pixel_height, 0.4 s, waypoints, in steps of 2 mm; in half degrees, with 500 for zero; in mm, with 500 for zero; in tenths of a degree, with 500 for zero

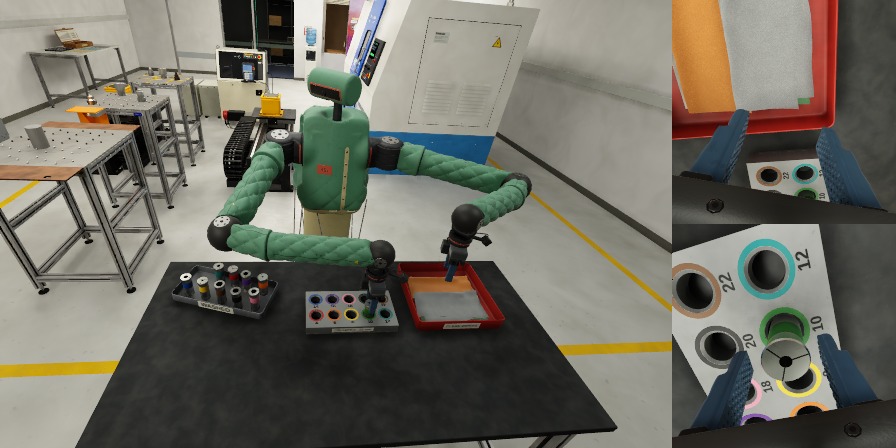R 176 805 738, -1 100 0, 5 0 -100, 54. L 422 690 786, 0 100 -1, -22 -1 -98, 56. Base. Camera 1747, 4 56 83, 100 -7 0

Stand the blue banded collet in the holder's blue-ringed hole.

R361291493500500500500 L447270528500500500500 B500500500
